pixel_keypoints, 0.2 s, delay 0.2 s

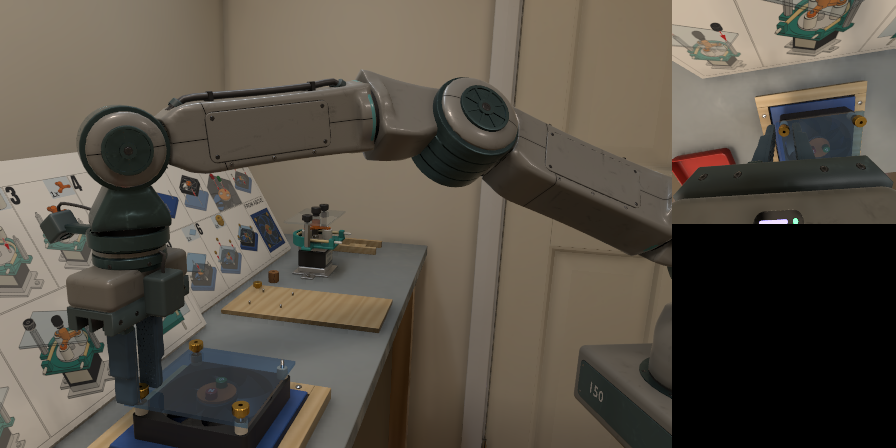R -188 151 520, -1 98 22, 31 -20 93, 24. Base. Camera 341, 2 -98 -22

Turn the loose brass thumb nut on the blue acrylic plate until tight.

R296555500292753499316719502 B500500500
